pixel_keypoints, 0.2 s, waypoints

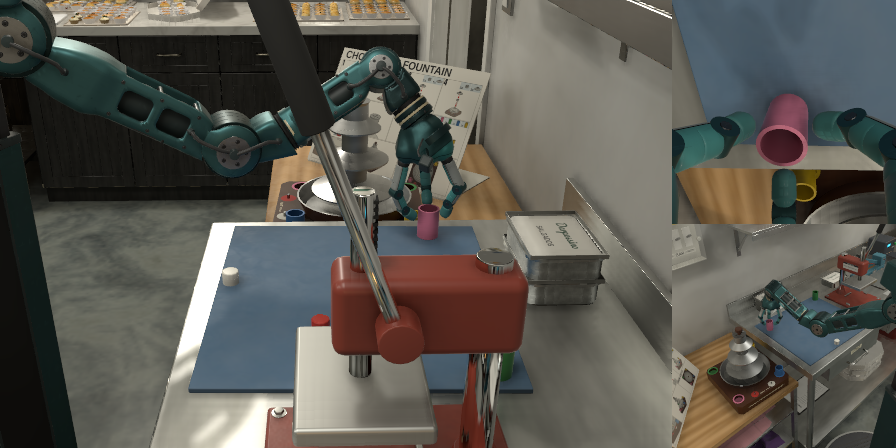R 155 -30 1265, 12 87 48, -83 -18 53, 45, tips 0 -31 152, 27 16 152, -27 15 152. Base. Camera 1458, 0 -90 -43

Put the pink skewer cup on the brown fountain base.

R585385504606486505574477503t500500500i499500500m500500500 B500500500
